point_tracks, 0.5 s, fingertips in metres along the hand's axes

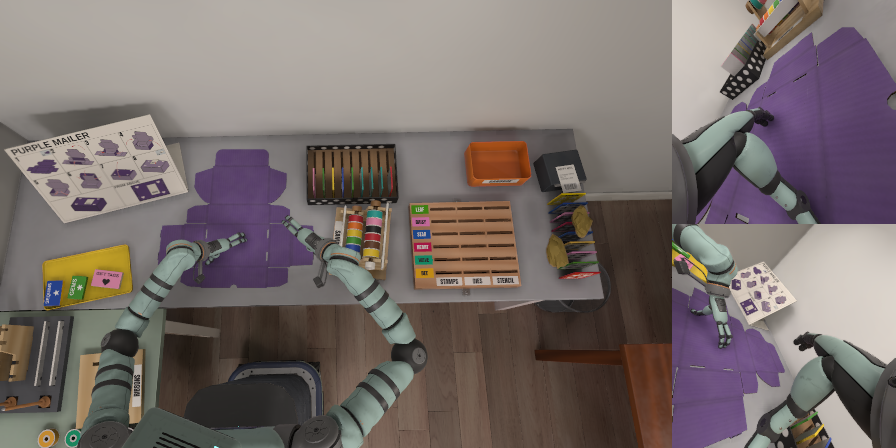R -98 42 1257, -24 3 97, -68 -72 -15, 81, tips 12 -31 89, 18 110 90, 3 111 90. L -357 92 1442, 2 26 96, -81 57 -14, 81, tips 11 31 88, 18 -110 89, 2 -112 89. Base. Camera 2206, -1 -27 -96
0: (308.6, 238.0, 1.140)
1: (313.0, 250.3, 1.264)
2: (288.7, 225.2, 1.249)
3 thumb: (0.012, -0.031, 0.089)
4 index: (0.018, 0.110, 0.090)
5 middle: (0.003, 0.111, 0.090)
10: (216.0, 242.9, 1.326)
11: (213.3, 259.8, 1.435)
12: (239.2, 242.2, 1.449)
13 thumb: (0.011, 0.031, 0.088)
14 index: (0.018, -0.110, 0.089)
15 middle: (0.002, -0.112, 0.089)
base: (0.000, 0.000, 0.000)

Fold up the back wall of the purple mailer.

0: (307.4, 242.5, 1.194)
1: (311.6, 253.6, 1.318)
2: (288.8, 229.1, 1.303)
10: (214.7, 268.0, 1.311)
11: (211.9, 283.4, 1.419)
12: (238.1, 265.2, 1.434)
13 thumb: (0.013, 0.031, 0.089)
14 index: (0.018, -0.111, 0.089)
15 middle: (0.005, -0.109, 0.092)
